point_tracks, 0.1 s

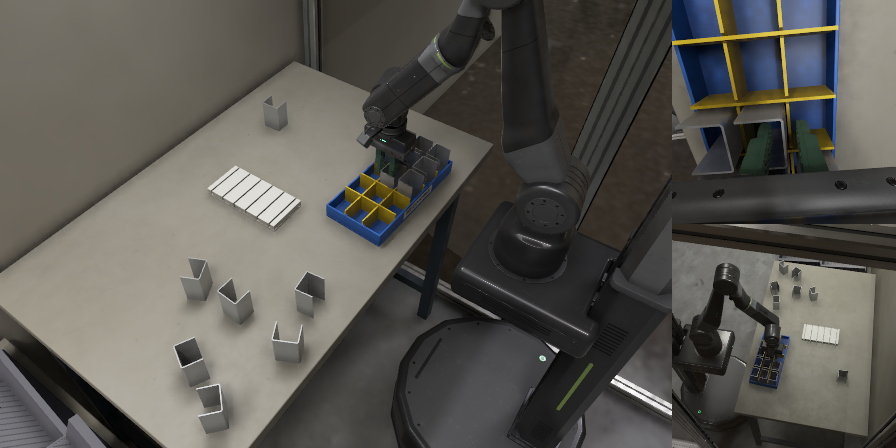R 119 -127 1302, 0 66 75, -78 -47 41, 24. Base. Camera 960, 0 -66 -75
0: (389.2, 129.2, 1.212)
1: (392.9, 173.3, 1.293)
2: (377.8, 165.4, 1.311)
base: (0.000, 0.000, 0.000)

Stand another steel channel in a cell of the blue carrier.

0: (389.5, 127.1, 1.209)
1: (393.2, 171.5, 1.290)
2: (378.0, 163.6, 1.307)
